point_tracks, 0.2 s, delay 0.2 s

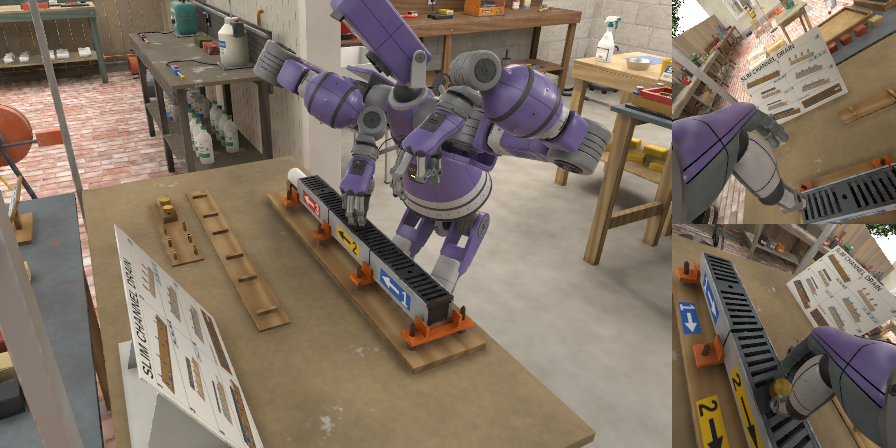R 58 -14 1285, 1 88 47, -41 43 -80, 19, tips 14 28 124, 25 62 126, 6 63 125, -10 43 56. L 150 -70 998, 1 88 47, 81 -28 52, 71, tips 15 -4 125, 24 -90 125, 6 -90 126, -10 -40 66. Base. Camera 728, 0 -88 -47
0: (360.2, 169.6, 1.229)
1: (362.5, 213.4, 1.301)
2: (356.2, 220.5, 1.269)
3: (0.014, 0.028, 0.124)
4: (0.025, 0.062, 0.126)
5: (0.006, 0.063, 0.125)
6: (-0.010, 0.043, 0.056)
10: (421.5, 121.0, 0.941)
11: (434.9, 178.6, 1.021)
12: (398.3, 190.9, 0.974)
13: (0.015, -0.004, 0.125)
14: (0.024, -0.090, 0.125)
15: (0.006, -0.090, 0.126)
16: (-0.010, -0.040, 0.066)
base: (0.000, 0.000, 0.000)

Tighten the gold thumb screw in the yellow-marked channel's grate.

0: (360.1, 169.7, 1.228)
1: (364.3, 216.7, 1.286)
2: (354.2, 217.6, 1.282)
3: (0.018, 0.046, 0.119)
4: (0.023, 0.052, 0.122)
5: (0.006, 0.056, 0.122)
10: (421.5, 121.2, 0.941)
11: (434.9, 178.8, 1.021)
12: (398.3, 191.2, 0.974)
13: (0.015, -0.003, 0.125)
